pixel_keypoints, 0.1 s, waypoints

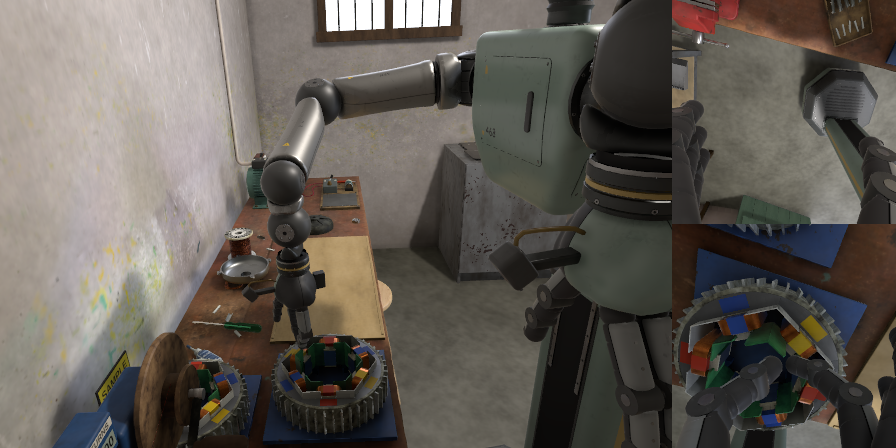R -69 221 854, 5 94 35, -37 -30 88, 2, tips 0 -11 144, 23 89 139, 0 9 146, -23 88 139. L 197 122 338, 4 92 38, -16 -37 92, 126, tips 0 76 145, 23 -74 147, 0 -74 147, -23 -74 147. Base. Camera 649, -4 -92 -38

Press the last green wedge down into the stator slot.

R459587500462676496465664503t500498500i500511492m500502501r500512491 L785523501698652501834855501 B500500500
